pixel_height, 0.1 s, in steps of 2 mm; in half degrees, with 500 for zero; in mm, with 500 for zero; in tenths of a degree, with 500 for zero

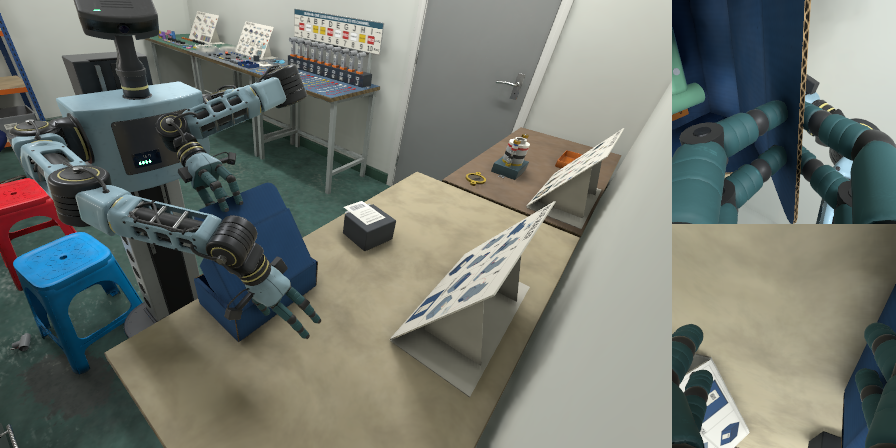R -57 573 474, 42 90 8, -72 28 64, 108, tips 19 -62 131, 19 62 131, -19 62 132, -19 -63 131. L -200 414 627, 66 47 -59, 35 -88 -31, 0, tips 19 10 130, 19 -5 130, -19 -5 130, -19 10 132. Base. Camera 1460, 4 58 81, 100 -7 0

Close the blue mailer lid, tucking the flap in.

R288313443500500500502t500499500i500501500m500501500r500499500 L227209516487499485500t500493497i500511494m500513494r500482492 B500500500
